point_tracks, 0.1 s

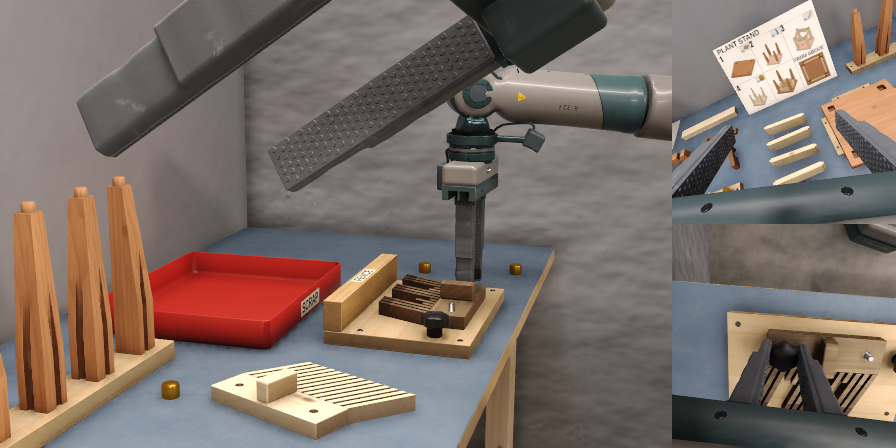R 188 73 1324, 1 98 21, -39 19 -90, 32. L -49 -36 403, -79 49 36, 44 6 90, 128. Base. Camera 397, 0 -98 -20
0: (469.9, 190.8, 1.300)
1: (472.8, 270.1, 1.348)
2: (463.1, 279.1, 1.301)
10: (456.6, -25.1, 0.360)
11: (303.0, 159.4, 0.469)
12: (108.7, 109.0, 0.337)
base: (0.000, 0.000, 0.000)

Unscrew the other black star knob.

0: (469.8, 191.2, 1.301)
1: (471.0, 269.2, 1.356)
2: (464.9, 280.8, 1.295)
10: (456.8, -24.9, 0.360)
11: (303.0, 159.4, 0.469)
12: (108.9, 108.7, 0.337)
